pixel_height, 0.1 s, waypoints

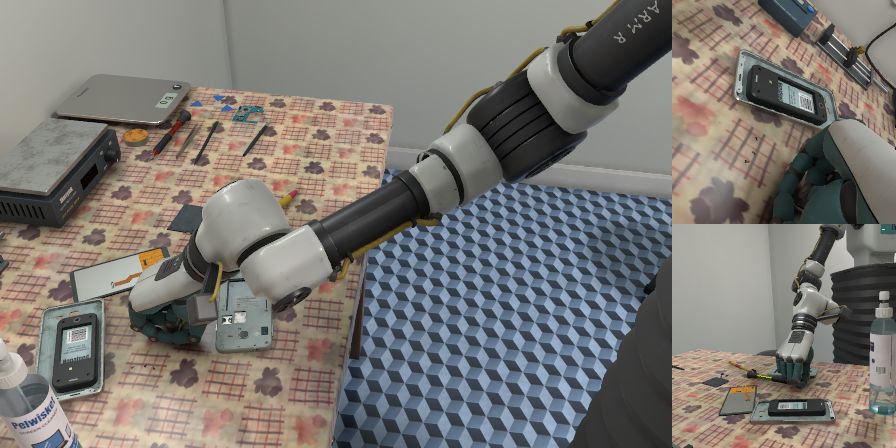R -192 580 456, 0 100 0, -99 0 12, 0, tips 18 39 106, 19 51 108, 6 44 73, -10 40 65, -22 39 59. Camera 577, 1 65 76, 100 -1 0

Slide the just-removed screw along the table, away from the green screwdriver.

R174340000t500504498i501496497m500500496r500500496l501500497
